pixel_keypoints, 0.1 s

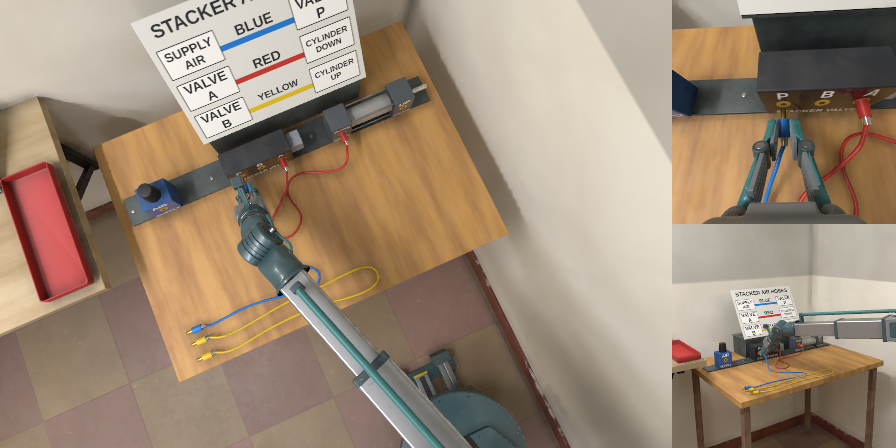R -218 -80 1053, -29 -53 80, 91 -40 6, 15. Base. Camera 1090, 0 -15 -99

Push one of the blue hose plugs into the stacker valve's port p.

R416483501406449501413443500
